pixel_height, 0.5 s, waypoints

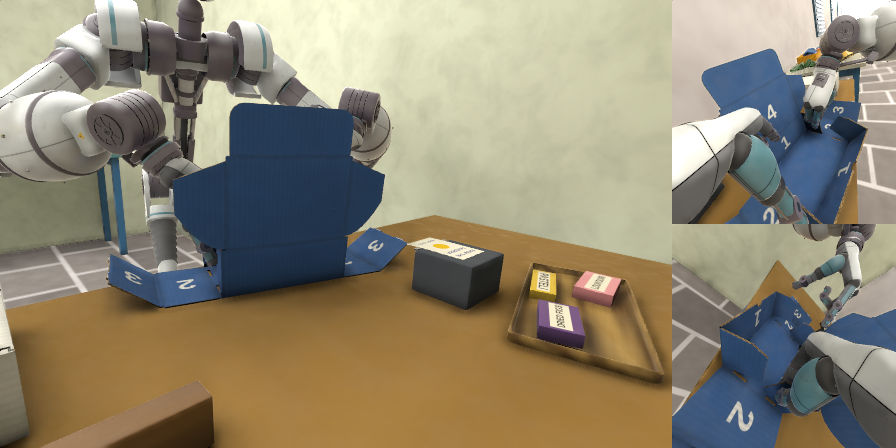R -197 218 628, 14 96 -23, 87 -1 49, 0, tips 22 50 152, 25 68 155, 9 56 79. L -43 140 776, -28 96 -9, 11 12 99, 85, tips 21 14 152, 22 -130 153, 9 -54 93. Base. Camera 276, 1 24 97, 100 -4 0

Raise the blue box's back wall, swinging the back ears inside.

R216258053500500501500t501511497i502486495m500500500 L320196138500462524501t500500500i500500500m500500500 B500500500
